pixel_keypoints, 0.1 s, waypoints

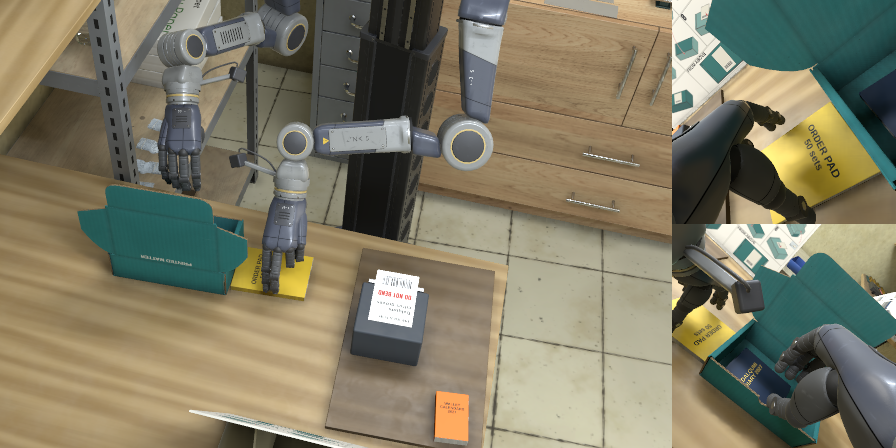R -263 -85 1653, 0 80 61, 3 61 -79, 25, tips 15 27 124, 21 67 125, 4 67 125, -12 67 121, -28 69 109. L -110 72 1662, -3 68 74, 16 -72 67, 96, tips 15 12 123, 23 -105 124, 6 -106 125, -10 -40 66, -22 -39 60. Base. Camera 2174, 6 -67 -74

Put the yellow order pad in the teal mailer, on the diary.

R352347500360419501358441499t500500499i500500500m500500500r500500500l500499500 L430500508440530507428600507t500500500i500500500m500501499r500500499l500500500 B500500500
